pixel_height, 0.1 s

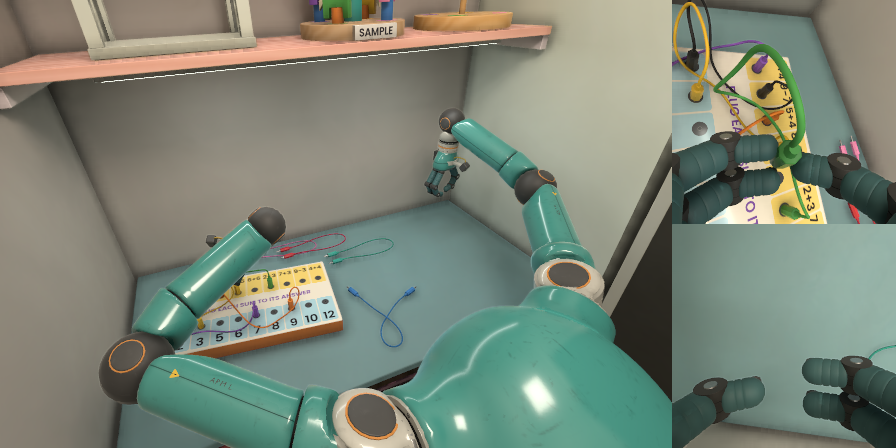R 323 543 1020, 0 100 -1, -82 -1 -57, 22, tips 0 -20 129, 12 19 131, -12 19 131. L -275 525 658, -56 72 41, 5 -47 88, 6, tips 0 13 129, 12 -12 131, -12 -9 130. Base. Camera 716, -2 54 84, 100 4 0

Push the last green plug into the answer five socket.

R441192173500500500499t500501499i500500500m500500500 L203275183493503524494t500497499i500506496m500499500
